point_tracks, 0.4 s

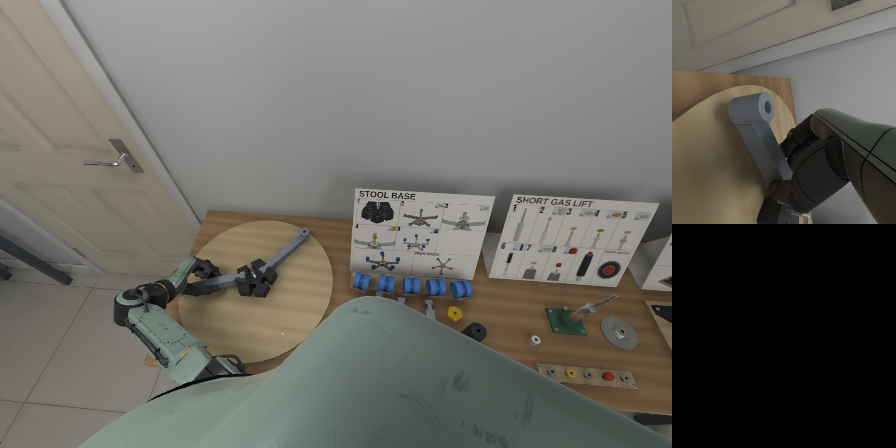R -387 182 953, 61 32 73, -24 -80 55, 20, tips 20 34 148, 31 73 150, 8 73 150, -14 52 67. Base. Head -61 54. Camera 1708, 0 -58 -81
0: (175.6, 272.9, 0.866)
1: (213.2, 286.1, 0.942)
2: (213.1, 274.8, 0.964)
3: (0.020, 0.034, 0.148)
4: (0.031, 0.073, 0.150)
5: (0.008, 0.073, 0.150)
6: (-0.014, 0.052, 0.067)
base: (0.000, 0.000, 0.000)
head: (-1.059, 0.949)

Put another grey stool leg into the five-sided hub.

0: (180.3, 277.4, 0.890)
1: (216.5, 287.8, 0.971)
2: (216.3, 280.8, 0.984)
3: (0.024, 0.064, 0.137)
4: (0.028, 0.056, 0.144)
5: (0.007, 0.059, 0.143)
6: (-0.014, 0.051, 0.067)
